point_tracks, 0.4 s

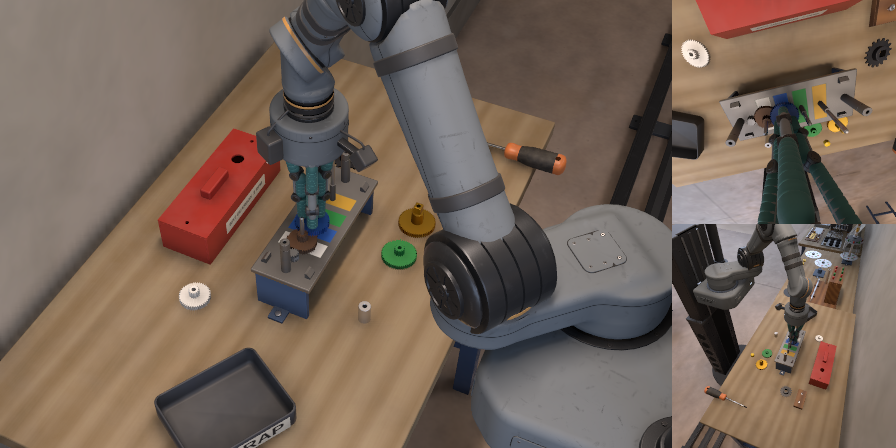R -34 -16 1297, 0 67 74, -8 -74 67, 12. Base. Camera 1059, 0 -67 -74
0: (309.1, 150.3, 1.207)
1: (311.4, 220.2, 1.286)
2: (310.0, 203.8, 1.307)
base: (0.000, 0.000, 0.000)

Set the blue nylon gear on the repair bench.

0: (308.7, 132.6, 1.184)
1: (310.9, 203.6, 1.264)
2: (309.7, 189.5, 1.282)
